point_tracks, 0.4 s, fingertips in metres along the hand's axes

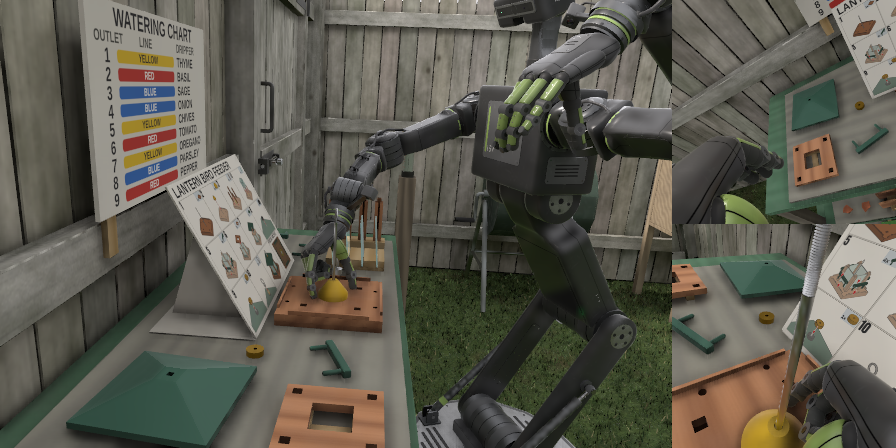R -8 130 1052, 23 96 -14, -82 11 -56, 56, tips 14 -4 123, 15 92 125, 6 43 74, -10 40 66, -22 39 59. L 270 -109 684, -4 96 26, 97 -3 26, 96, tips 15 12 123, 21 -106 124, 4 -106 125, -13 -107 122, -28 -104 102. Base. Camera 1271, 4 -96 -26
0: (317.8, 229.8, 1.068)
1: (346.4, 283.8, 1.073)
2: (315.2, 290.7, 1.030)
3 thumb: (0.014, -0.004, 0.123)
4 index: (0.015, 0.092, 0.125)
5 middle: (0.006, 0.043, 0.074)
6 ring: (-0.010, 0.040, 0.066)
7 little: (-0.022, 0.039, 0.059)
10: (554.2, 43.9, 0.652)
11: (577.7, 140.8, 0.699)
12: (501.3, 139.7, 0.669)
13 thumb: (0.015, 0.012, 0.123)
14 index: (0.021, -0.106, 0.124)
15 middle: (0.004, -0.106, 0.125)
16 ring: (-0.013, -0.107, 0.122)
17 little: (-0.028, -0.104, 0.102)
base: (0.000, 0.000, 0.000)

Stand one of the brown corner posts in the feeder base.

0: (314.9, 196.8, 1.063)
1: (340.4, 251.8, 1.063)
2: (315.2, 256.1, 1.028)
3 thumb: (0.015, 0.010, 0.124)
4 index: (0.015, 0.082, 0.125)
7 little: (-0.021, 0.039, 0.059)
10: (554.1, 43.8, 0.652)
11: (577.6, 140.7, 0.699)
12: (501.2, 139.7, 0.669)
